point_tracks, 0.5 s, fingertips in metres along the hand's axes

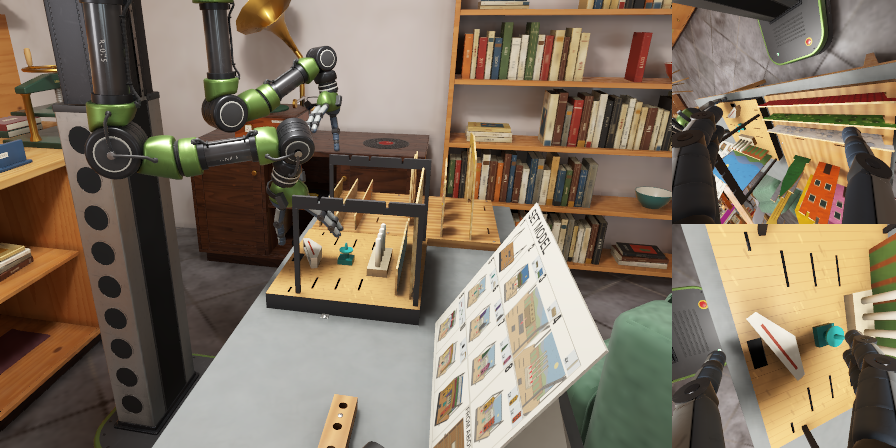R -64 24 1158, 37 81 46, 89 -18 -41, 126, tips 0 -75 145, 12 74 147, -12 74 147. L -35 -260 1516, -12 97 -20, 51 23 83, 126, tips 0 75 146, 12 -74 147, -12 -75 147. Base. Camera 529, 0 -93 -38
0: (285.8, 189.6, 1.104)
1: (280.6, 238.4, 1.188)
2: (335.7, 227.6, 1.128)
3 thumb: (0.000, -0.075, 0.145)
4 index: (0.012, 0.074, 0.147)
5 middle: (-0.012, 0.074, 0.147)
10: (328.3, 100.4, 1.539)
11: (335.8, 145.7, 1.576)
12: (310.3, 127.7, 1.455)
13 thumb: (0.000, 0.075, 0.146)
14 index: (0.012, -0.074, 0.147)
15 middle: (-0.012, -0.075, 0.147)
base: (0.000, 0.000, 0.000)

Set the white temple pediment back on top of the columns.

0: (293.2, 186.2, 1.112)
1: (284.5, 229.5, 1.209)
2: (330.0, 237.6, 1.115)
3 thumb: (0.000, -0.076, 0.145)
5 middle: (-0.012, 0.073, 0.147)
10: (328.2, 100.3, 1.539)
11: (335.7, 145.7, 1.576)
12: (310.2, 127.7, 1.455)
15 middle: (-0.012, -0.074, 0.147)
